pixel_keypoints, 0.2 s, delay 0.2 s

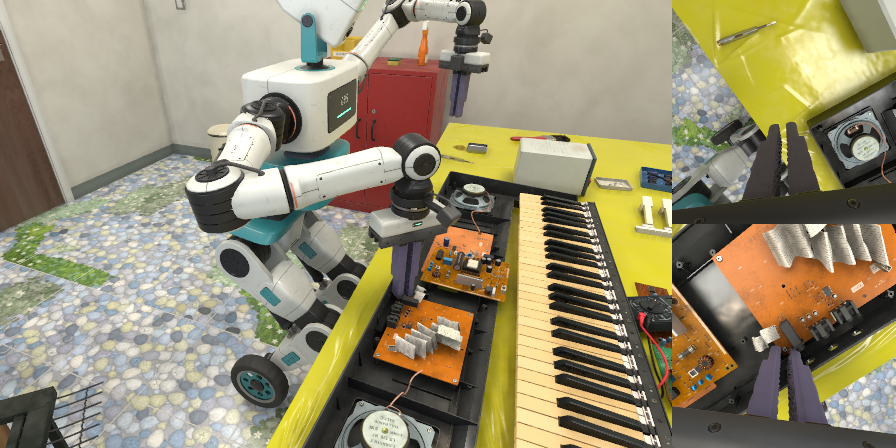R 124 120 753, 1 86 50, -92 20 -33, 10. L 353 -329 1192, 0 87 50, 69 36 -63, 8. Base. Camera 516, 0 -87 -50

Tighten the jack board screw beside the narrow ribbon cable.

R569515502572592505557602497 L625268500623333498613331502 B500500500
